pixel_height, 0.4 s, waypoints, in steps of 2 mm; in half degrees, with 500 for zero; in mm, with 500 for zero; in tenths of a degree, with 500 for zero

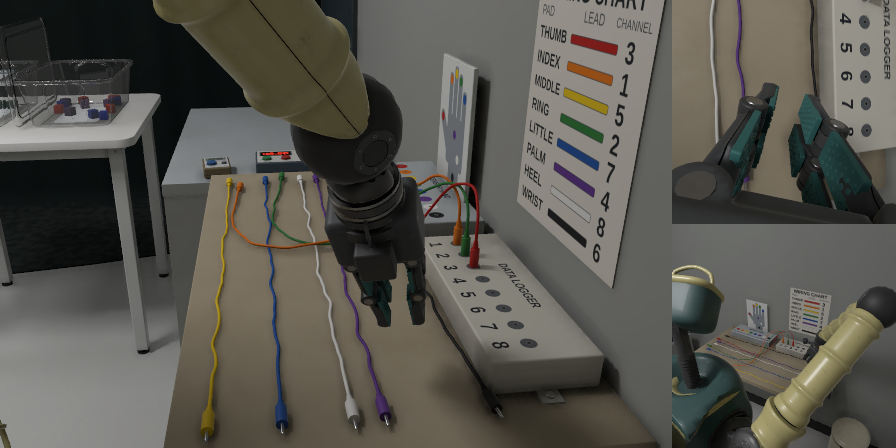R 65 325 590, 25 87 42, 97 -19 -18, 22. Base. Camera 1219, 0 38 92, 100 0 0

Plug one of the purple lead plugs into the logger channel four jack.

R381323444464481516500
